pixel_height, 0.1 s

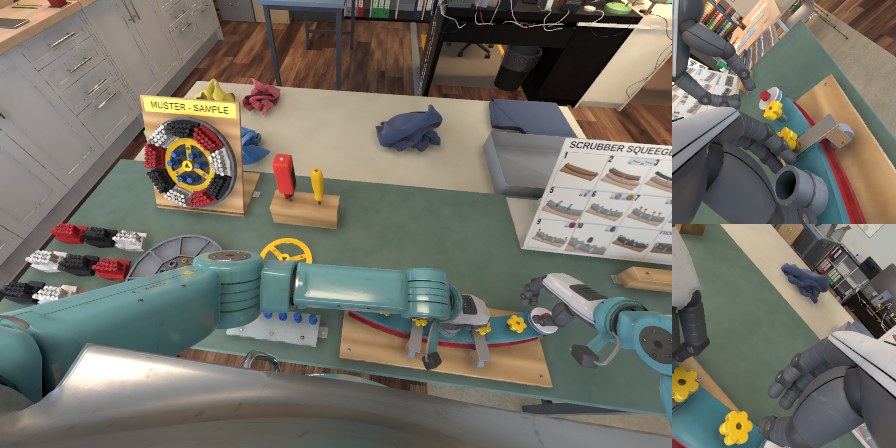R 387 536 175, 0 100 0, -4 0 100, 18, tips 15 30 124, 24 64 126, 6 63 125. L 241 584 161, 4 100 6, -99 4 -13, 46, tips 15 -16 124, 25 -76 125, 6 -78 126. Base. Camera 681, 0 82 58, 100 0 0

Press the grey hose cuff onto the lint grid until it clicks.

R534308144500500500501t500499500i500501499m500500500 L452322097500500500501t500500501i499499500m500500500 B500500500
